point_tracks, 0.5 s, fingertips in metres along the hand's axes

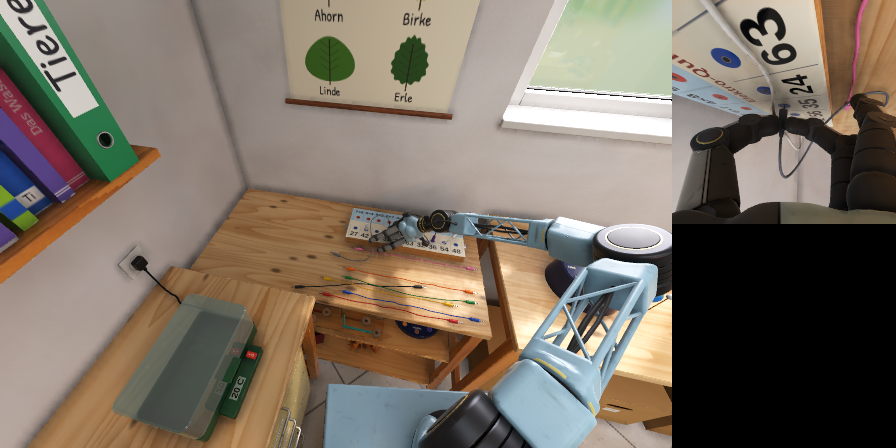R 232 27 1184, -54 13 83, -63 58 -51, 4, tips 0 -16 159, 30 95 176, 0 11 161, -30 107 171. Base. Camera 932, 0 -70 -72
0: (409.8, 225.9, 1.084)
1: (389.9, 227.7, 1.190)
2: (387.0, 231.0, 1.177)
3 thumb: (0.000, -0.016, 0.159)
4 index: (0.030, 0.095, 0.176)
5 middle: (0.000, 0.011, 0.161)
6 ring: (-0.030, 0.107, 0.171)
base: (0.000, 0.000, 0.000)

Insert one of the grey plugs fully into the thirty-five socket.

0: (409.8, 225.9, 1.084)
1: (390.6, 226.9, 1.193)
2: (386.3, 231.8, 1.175)
3 thumb: (0.000, -0.020, 0.158)
4 index: (0.030, 0.124, 0.159)
5 middle: (0.000, 0.018, 0.160)
6 ring: (-0.030, 0.119, 0.161)
